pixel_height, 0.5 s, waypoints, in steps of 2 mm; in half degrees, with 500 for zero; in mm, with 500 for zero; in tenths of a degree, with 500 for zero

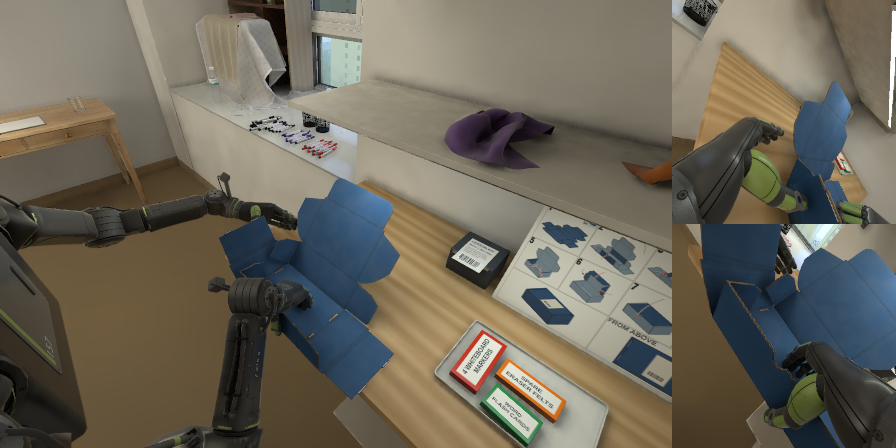R -113 631 457, 4 100 -1, 36 -1 93, 69, tips 15 5 125, 19 88 125, 3 89 125, -13 82 121, -27 85 109. L -166 568 723, 62 12 -78, -76 -14 -63, 96, tips 16 7 123, 21 -104 125, 4 -105 125, -13 -104 122, -28 -103 103. Base. Camera 1518, 0 61 79, 100 -1 0

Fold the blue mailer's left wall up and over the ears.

R286319437495499502498t500500500i502498500m501498500r500500500 L290235473479531521492t499498502i500505500m500506500r500505500l500502501 B500500500
